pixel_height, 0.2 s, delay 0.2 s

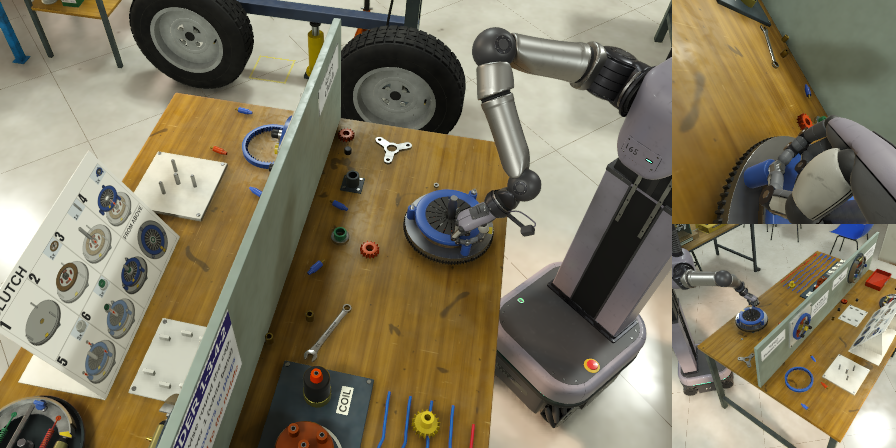R 298 1167 887, -4 100 -1, -99 -4 -11, 4, tips 15 26 90, 15 47 91, 5 37 57, -8 34 51. Base. Camera 1244, 0 78 63, 100 0 0

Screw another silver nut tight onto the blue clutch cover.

R466242076501620500496t501507497i501494497m500500498r500500498 B500500500
